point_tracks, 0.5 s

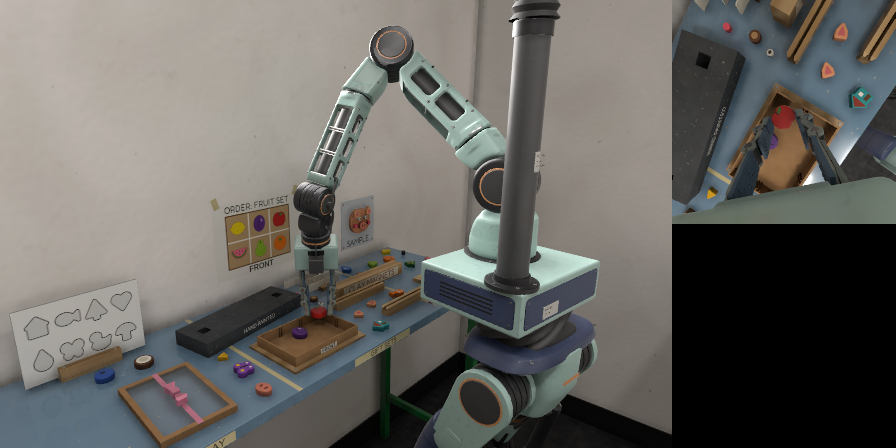R -42 194 1110, 1 87 50, 100 -2 2, 40. Base. Camera 1333, -1 -97 -25
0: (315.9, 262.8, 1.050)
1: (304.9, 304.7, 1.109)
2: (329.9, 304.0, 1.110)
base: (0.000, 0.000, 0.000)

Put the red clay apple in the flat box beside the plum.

0: (315.5, 274.2, 1.056)
1: (305.0, 315.1, 1.116)
2: (328.8, 314.8, 1.116)
